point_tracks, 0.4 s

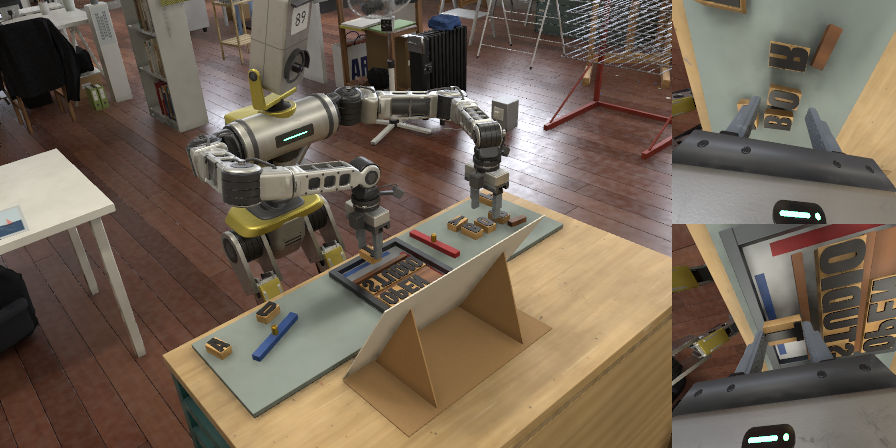R 84 61 1518, 10 86 51, 60 36 -71, 50. L 392 -40 1623, 10 86 51, 55 38 -75, 64. Base. Camera 904, -10 -86 -51
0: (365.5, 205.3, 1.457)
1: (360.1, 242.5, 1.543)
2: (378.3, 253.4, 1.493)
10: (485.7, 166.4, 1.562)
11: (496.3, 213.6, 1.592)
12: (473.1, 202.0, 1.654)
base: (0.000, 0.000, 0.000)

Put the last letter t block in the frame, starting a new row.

0: (366.4, 213.9, 1.469)
1: (361.9, 251.0, 1.552)
2: (378.0, 260.8, 1.508)
10: (485.5, 168.7, 1.566)
11: (496.4, 215.7, 1.595)
12: (473.1, 204.4, 1.658)
